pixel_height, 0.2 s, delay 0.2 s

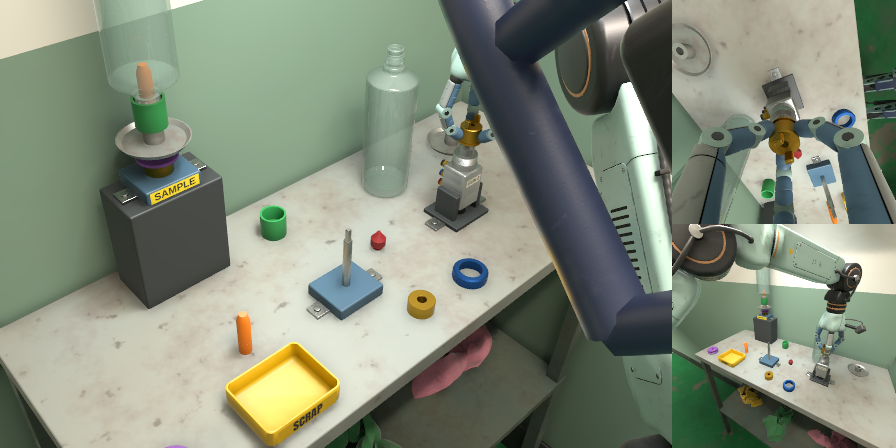R 213 548 889, 0 100 0, -15 0 -99, 25, tips 0 -20 145, 18 10 145, -19 10 145. Base. Camera 705, 2 64 77, 100 -3 0

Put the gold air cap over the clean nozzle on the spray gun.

R470130153500500500485t500514493i481491490m519489489 B500500500
